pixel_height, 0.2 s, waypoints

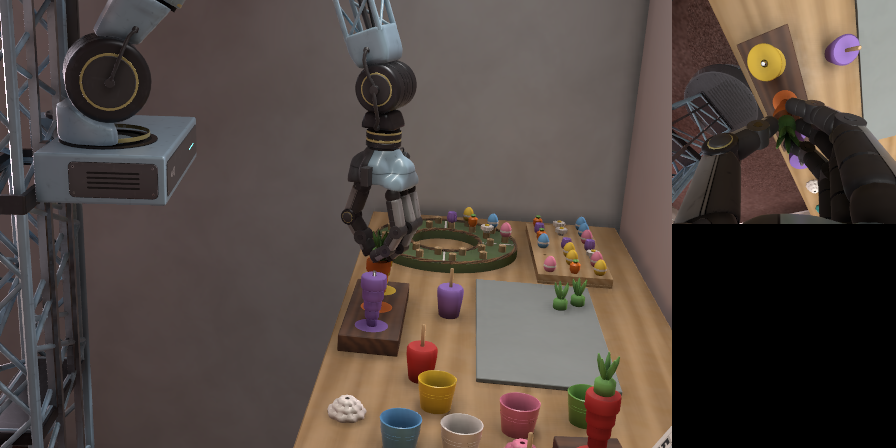R 91 493 1495, 0 100 0, 87 0 -50, 20, tips 0 -19 175, 30 10 174, 0 24 179, -30 11 174. Base. Camera 636, 1 29 96, 100 -3 0

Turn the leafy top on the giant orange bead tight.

R377245142500515501485t500519491i500500500m500481493r500499500 B501500500
